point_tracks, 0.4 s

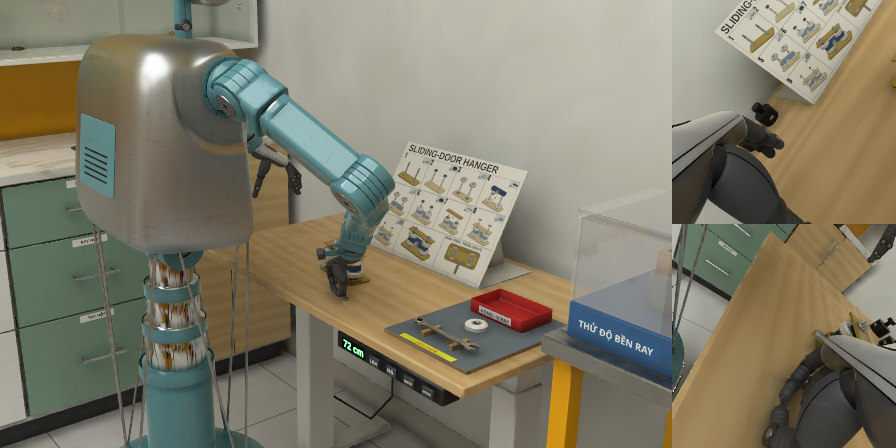R 3 166 1946, 0 95 30, -29 -29 91, 2, tips 18 34 106, 18 58 108, 7 45 63. L -160 -87 2255, 0 95 31, -96 9 -27, 96, tips 15 12 123, 21 -106 124, 4 -106 125. Base. Camera 749, 0 -95 -31
0: (336.2, 245.3, 1.911)
1: (337.6, 295.9, 1.936)
2: (334.8, 292.4, 1.957)
3: (0.018, 0.034, 0.106)
4: (0.018, 0.058, 0.108)
5: (0.007, 0.045, 0.063)
10: (274.5, 147.2, 2.219)
11: (254.3, 192.5, 2.240)
12: (296.4, 189.2, 2.271)
13: (0.015, 0.012, 0.123)
14: (0.021, -0.106, 0.124)
15: (0.004, -0.106, 0.125)
base: (0.000, 0.000, 0.000)

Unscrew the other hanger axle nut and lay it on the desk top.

0: (336.3, 245.3, 1.911)
1: (338.1, 296.5, 1.933)
2: (334.4, 291.8, 1.960)
3: (0.017, 0.026, 0.106)
4: (0.018, 0.066, 0.107)
5: (0.007, 0.044, 0.065)
10: (274.4, 147.2, 2.219)
11: (254.2, 192.5, 2.240)
12: (296.3, 189.2, 2.271)
